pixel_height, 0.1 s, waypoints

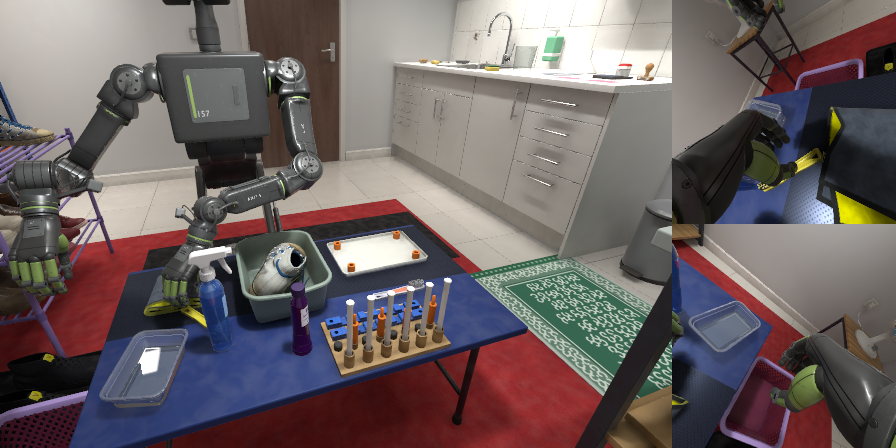R -570 437 576, 0 100 0, 31 0 -95, 36, tips 15 21 124, 21 72 125, 4 73 125, -12 73 122, -27 75 109. L -376 552 671, 0 100 -1, 54 1 84, 30, tips 15 -24 125, 21 -69 125, 4 -70 126, -12 -70 122, -28 -72 109. Base. Camera 631, 0 47 88, 100 0 0

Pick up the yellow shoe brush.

R062280194500500500499t500500500i500499500m500500500r500500500 L185295072500499500501t500500500i500500500m500500500r500500500l500499500 B501500500
